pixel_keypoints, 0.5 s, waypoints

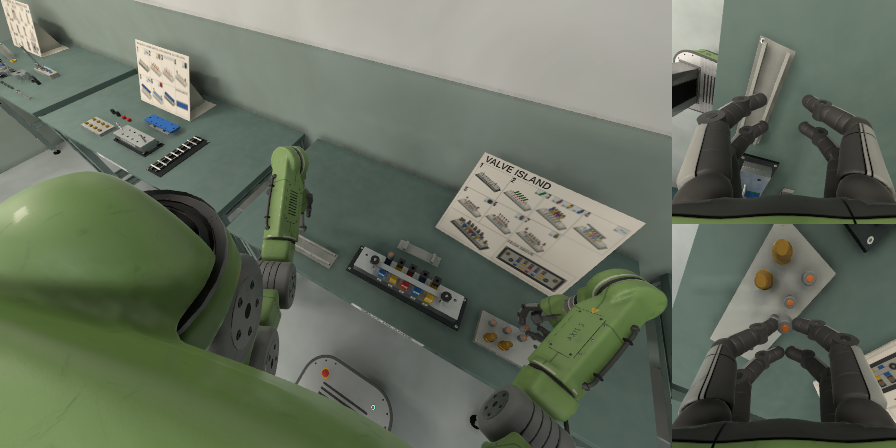R 524 273 655, 1 57 82, -16 -81 56, 13, tips 18 -13 147, 18 16 147, -18 9 144, -18 -7 144. L -119 -14 840, 0 57 82, 18 -81 56, 38, tips 18 27 147, 18 -27 147, -18 -27 147, -18 27 147. Base. Camera 783, 0 -57 -82

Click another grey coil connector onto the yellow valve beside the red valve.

R647559554628592552624581539t500505498i500493498m500500500r500500500 L460457501467482500462503500i500500500m500500500r500500500 B500500500
